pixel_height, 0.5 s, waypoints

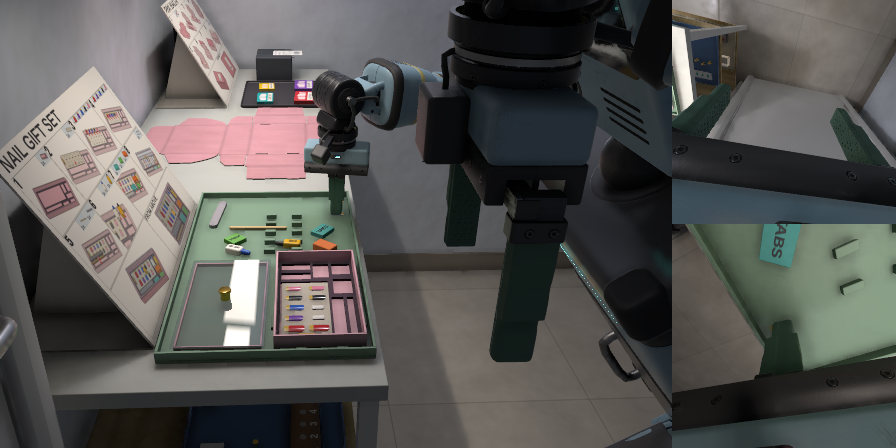R 9 515 1056, 0 100 0, -99 0 11, 0. L 91 203 326, 0 100 0, 5 0 -100, 110. Base. Camera 536, 1 46 89, 100 -2 0

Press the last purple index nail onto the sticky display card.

R330206019500500500500 L482275332 B500500500
